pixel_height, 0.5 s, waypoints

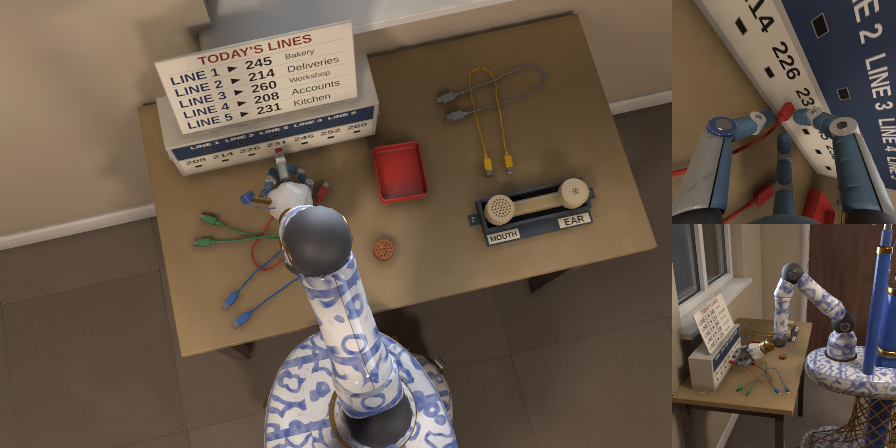R -119 1450 486, -21 51 84, 79 -42 45, 27, tips 0 -21 147, 19 11 146, -18 11 146. Base. Camera 1510, -1 97 25, 100 1 0

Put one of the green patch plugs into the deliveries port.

R266185091446508542499t500500500i500500501m500500500
